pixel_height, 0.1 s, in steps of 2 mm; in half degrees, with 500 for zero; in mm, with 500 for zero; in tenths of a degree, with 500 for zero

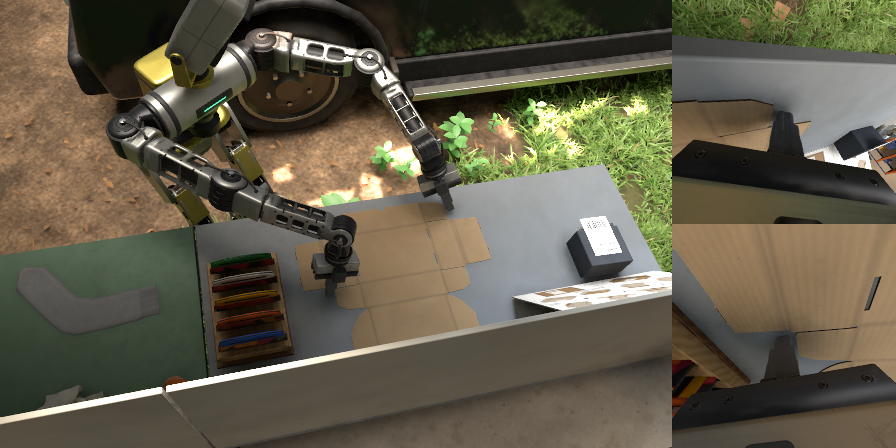R 51 1350 576, -11 93 -34, 96 18 20, 0. L 394 1349 849, 46 82 -34, 89 -42 19, 0. Base. Camera 2146, 4 87 50, 100 -5 0

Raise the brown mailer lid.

R330281396501499499500 L445198397500500501501 B500500500
